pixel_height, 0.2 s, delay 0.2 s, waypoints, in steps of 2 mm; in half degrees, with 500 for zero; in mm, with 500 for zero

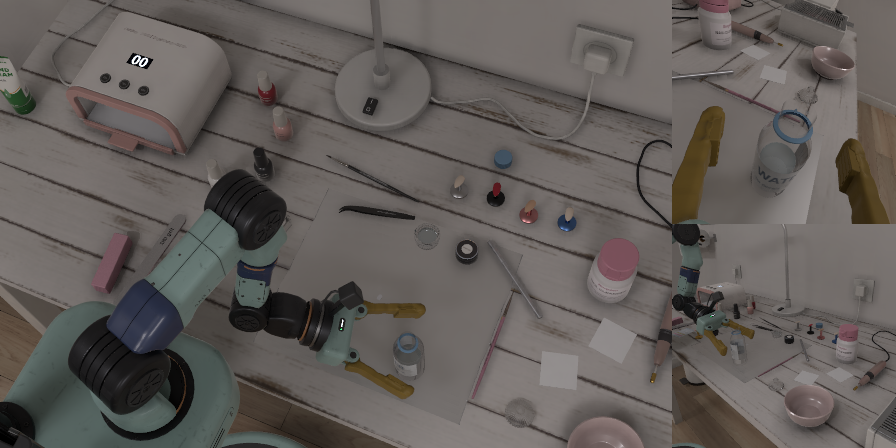R -20 1173 423, 90 39 -16, -18 0 -98, 100. Camera 1995, -9 88 47, 99 10 0

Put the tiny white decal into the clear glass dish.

R394344416513508521500
